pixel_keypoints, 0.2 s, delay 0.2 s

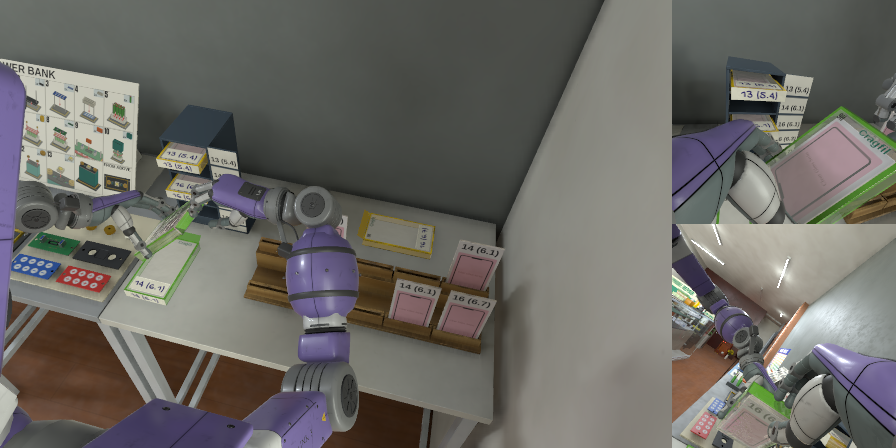R -237 -14 849, -69 34 64, -66 -64 -38, 23, tips 15 28 124, 23 66 125, 6 66 125, -10 40 66. L -352 16 933, 64 64 43, -27 71 -65, 90, tips 15 7 124, 22 -97 126, 3 -97 126, -13 -97 123. Base. Camera 857, 5 -69 -72

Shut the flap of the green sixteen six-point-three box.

R417442476390494482370468481t500500500i500500500m500499500r500500500 L275451501313536506336485496t500463502i501519502m500513500r501509501 B500500500
